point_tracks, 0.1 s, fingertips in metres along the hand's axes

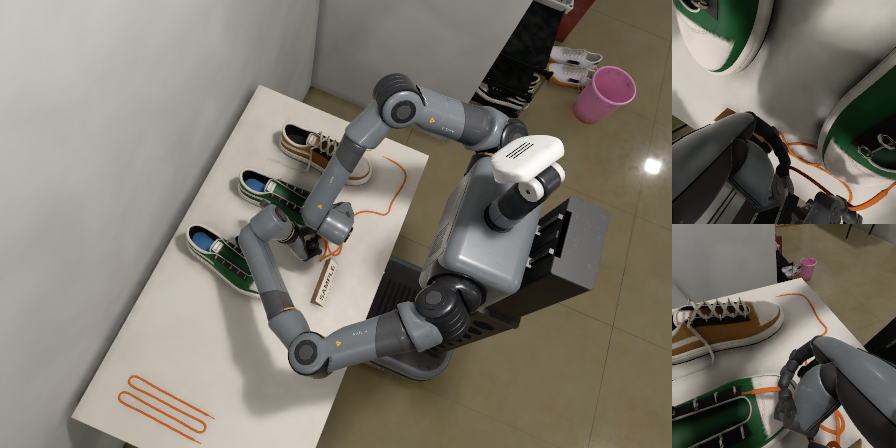R -31 -34 1472, -58 -2 81, 80 -23 56, 0, tips 18 38 108, 24 52 109, 6 45 63, -14 43 56. L -42 37 1452, 76 -21 61, 17 -85 -49, 0, tips 18 -39 108, 24 -50 110, 6 -45 63, -14 -43 56. Base. Camera 1452, 11 -34 -93
0: (349.5, 210.9, 1.375)
1: (321.2, 211.8, 1.467)
2: (326.9, 210.3, 1.478)
3 thumb: (0.018, 0.038, 0.108)
4 index: (0.024, 0.052, 0.109)
5 middle: (0.006, 0.045, 0.063)
6 ring: (-0.014, 0.043, 0.056)
10: (284.9, 246.3, 1.378)
11: (320.6, 233.3, 1.447)
12: (319.5, 239.3, 1.456)
13 thumb: (0.018, -0.039, 0.108)
14 index: (0.024, -0.050, 0.110)
15 middle: (0.006, -0.045, 0.063)
16 ring: (-0.014, -0.043, 0.056)
base: (0.000, 0.000, 0.000)

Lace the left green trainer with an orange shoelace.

0: (350.0, 211.1, 1.376)
1: (321.0, 211.8, 1.467)
2: (326.5, 210.1, 1.478)
3 thumb: (0.018, 0.044, 0.105)
4 index: (0.024, 0.046, 0.106)
6 ring: (-0.013, 0.043, 0.056)
10: (284.5, 246.2, 1.378)
11: (320.2, 233.2, 1.447)
12: (319.2, 239.2, 1.457)
13 thumb: (0.018, -0.045, 0.105)
14 index: (0.024, -0.044, 0.105)
15 middle: (0.006, -0.045, 0.064)
16 ring: (-0.013, -0.043, 0.056)
